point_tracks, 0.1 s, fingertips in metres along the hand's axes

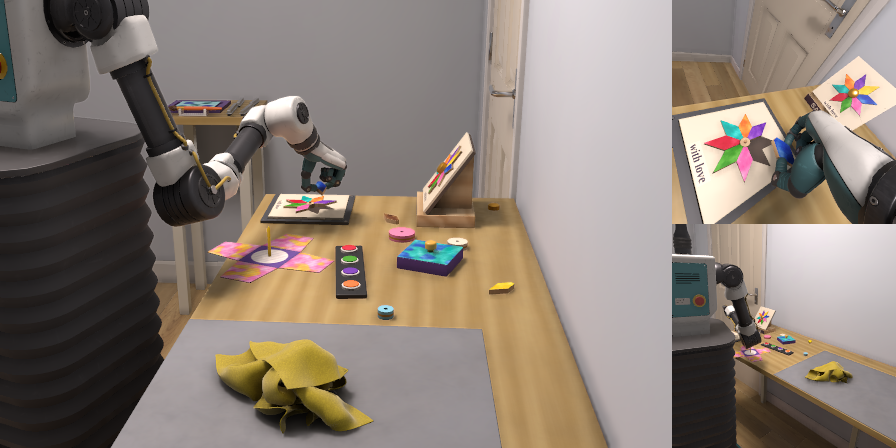R -32 -71 1728, -9 88 47, 85 -18 49, 11, tips 17 29 107, 18 64 108, 7 45 63, -10 42 56, -22 42 51. Base. Camera 568, -1 -94 -33
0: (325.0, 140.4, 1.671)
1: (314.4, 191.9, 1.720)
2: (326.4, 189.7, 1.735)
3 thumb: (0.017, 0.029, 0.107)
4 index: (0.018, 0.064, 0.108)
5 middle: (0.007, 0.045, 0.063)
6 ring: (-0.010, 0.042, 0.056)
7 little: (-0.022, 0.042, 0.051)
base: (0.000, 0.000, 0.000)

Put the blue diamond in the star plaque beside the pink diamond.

0: (321.3, 148.9, 1.699)
1: (312.0, 198.7, 1.752)
2: (319.3, 196.9, 1.763)
3 thumb: (0.017, 0.034, 0.104)
4 index: (0.019, 0.057, 0.105)
5 middle: (0.007, 0.044, 0.063)
6 ring: (-0.011, 0.042, 0.057)
7 little: (-0.021, 0.042, 0.051)
